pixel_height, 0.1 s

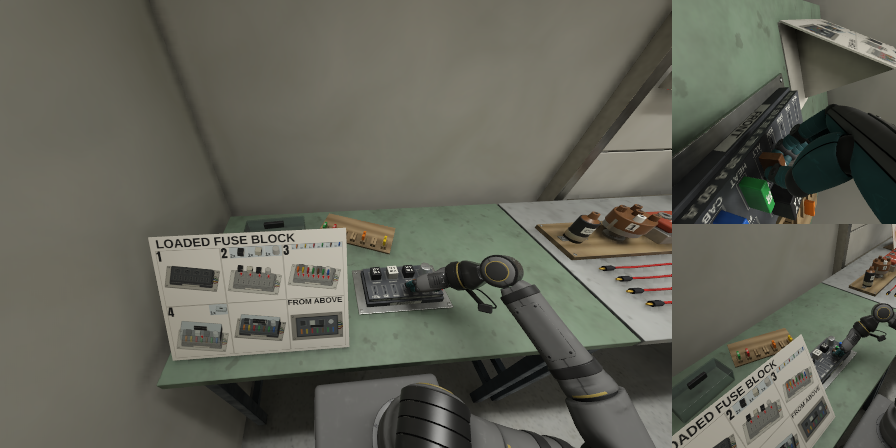R 222 538 360, -7 84 53, -99 0 -12, 2, tips 13 32 104, 18 47 105, 7 47 105. Base. Camera 596, 0 65 76, 100 0 0

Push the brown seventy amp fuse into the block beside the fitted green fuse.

R414286049499500500498t505532481i498478488m497488493
